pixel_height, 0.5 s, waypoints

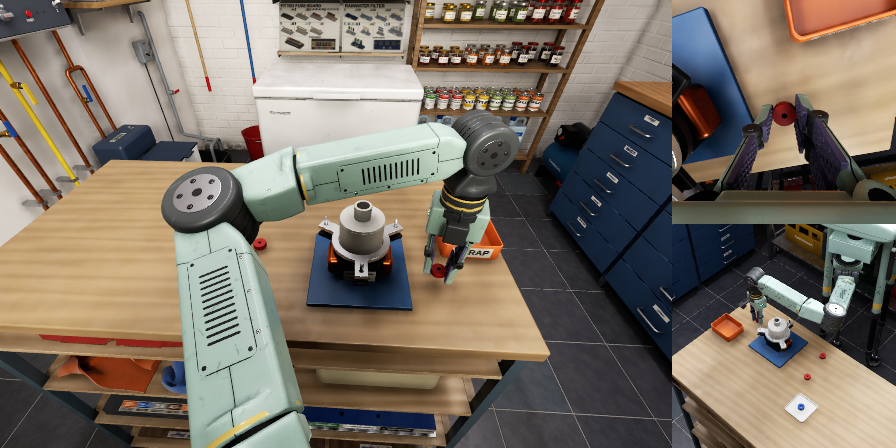R 191 425 377, 0 100 0, 95 0 -30, 26. Base. Camera 473, 0 65 76, 100 0 0

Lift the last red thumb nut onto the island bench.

R436276021500508499516 B500500500
